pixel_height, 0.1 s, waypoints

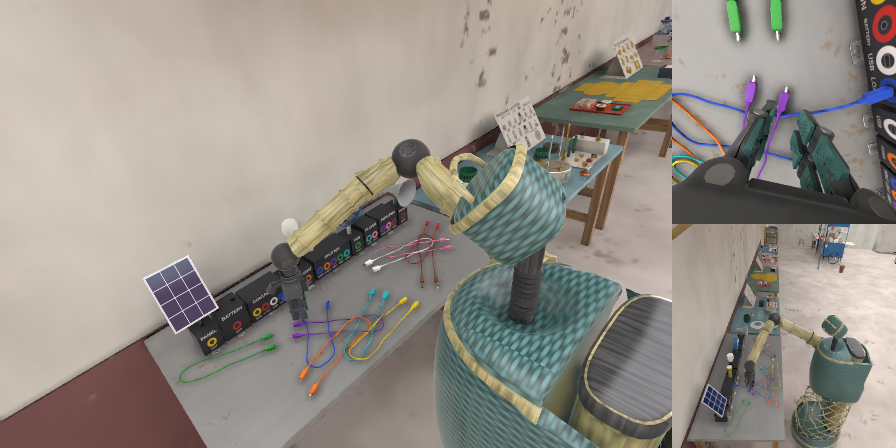R -253 911 948, 0 100 1, -4 -1 100, 30. Base. Camera 976, -7 52 85, 99 14 0

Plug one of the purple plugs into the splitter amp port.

R300314047500501500500 B500500500
